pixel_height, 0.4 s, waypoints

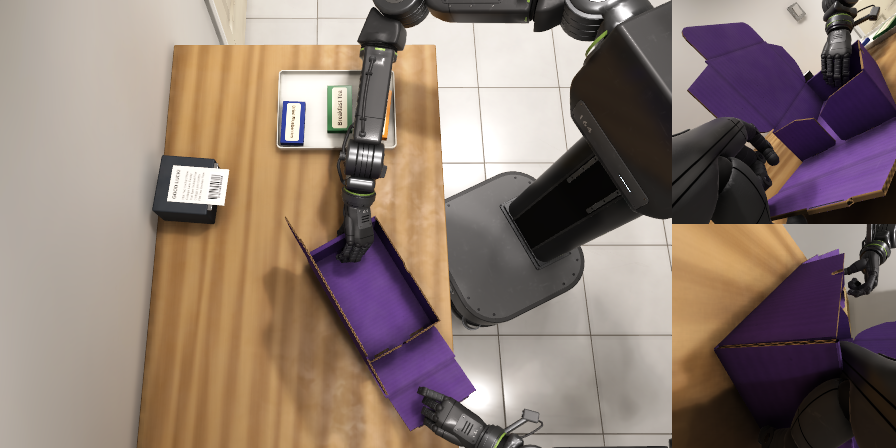R 15 1038 236, -50 82 -27, 45 -2 -89, 24, tips 13 21 104, 17 58 105, 3 58 105, -11 58 102, -23 60 92. L 173 999 -59, -39 89 25, 75 46 -48, 30, tips 13 -10 91, 13 -68 91, 5 -36 62, -8 -34 56, -18 -33 50. Base. Camera 1056, 0 96 26, 100 0 0

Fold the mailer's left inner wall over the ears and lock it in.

R343245012499500501499t499500501i500500500m500500500r500500500l500500500 L427386093501500501499t500500500i500500500m500500500r499500500l500500501 B500500500
